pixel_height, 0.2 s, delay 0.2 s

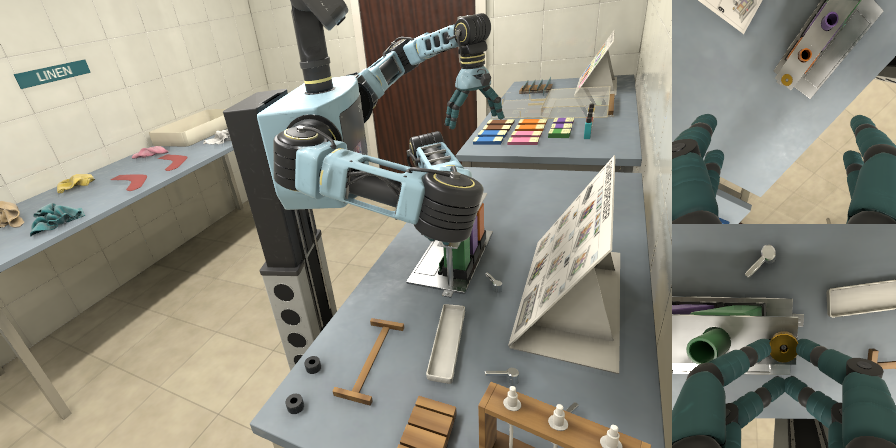R 164 537 891, 7 100 -5, -48 -1 -88, 18, tips 19 -17 130, 19 17 130, -19 6 126, -19 -5 126. L 321 339 1152, 0 100 0, -99 0 -10, 112, tips 19 66 131, 19 -67 131, -19 -66 131, -19 66 131. Base. Camera 686, -8 46 89, 99 17 0

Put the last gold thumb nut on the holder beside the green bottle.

R441234148500561500503t500498500i500503500m500503500r500498500 L473117347500500500499t500500500i500500500m500500500r500499500 B500500500
